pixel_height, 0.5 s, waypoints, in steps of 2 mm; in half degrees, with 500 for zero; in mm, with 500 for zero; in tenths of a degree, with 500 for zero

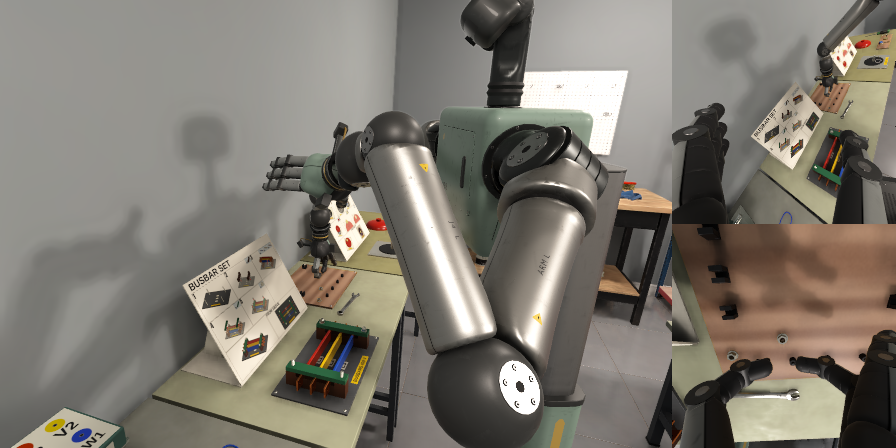R -51 639 1350, 2 100 0, 31 -1 95, 23, tips 0 -21 129, 23 99 132, 0 20 131, -23 101 131. L -53 166 735, -39 37 84, 88 42 22, 126, tips 0 76 145, 23 -74 147, 0 -74 147, -23 -74 147. Base. Camera 1548, 0 31 95, 100 -1 0

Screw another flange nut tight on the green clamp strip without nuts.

R320288426500496500499t500500500i500502497m500501499r500502498 L307188691500500500500 B500500500
